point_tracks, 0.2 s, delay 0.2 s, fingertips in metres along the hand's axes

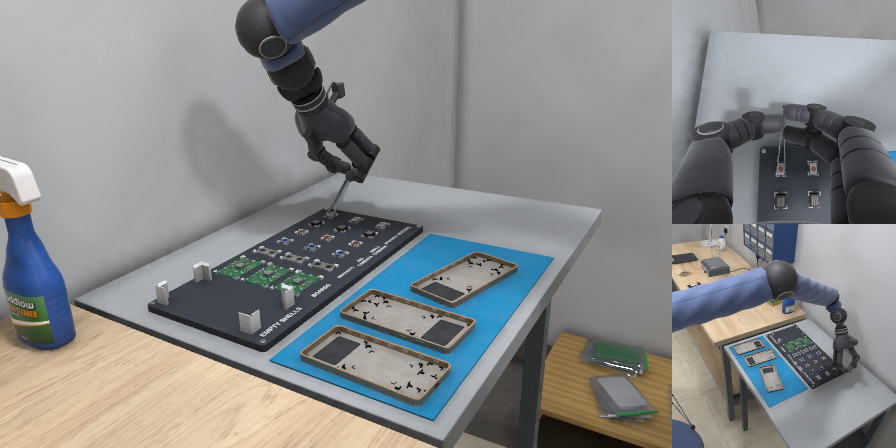R 30 -99 1164, 39 58 71, 80 16 -57, 0, tips 0 -10 159, 15 8 160, -15 10 160. Base. Camera 407, -4 -93 -36
0: (325.5, 127.2, 1.078)
1: (346.3, 170.4, 1.169)
2: (354.9, 171.6, 1.158)
3 thumb: (0.000, -0.010, 0.159)
4 index: (0.015, 0.008, 0.160)
5 middle: (-0.015, 0.010, 0.160)
base: (0.000, 0.000, 0.000)

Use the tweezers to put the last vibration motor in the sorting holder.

0: (326.6, 127.2, 1.076)
1: (347.3, 170.5, 1.168)
2: (355.9, 171.7, 1.156)
3 thumb: (0.000, -0.008, 0.157)
4 index: (0.015, 0.007, 0.159)
5 middle: (-0.015, 0.007, 0.158)
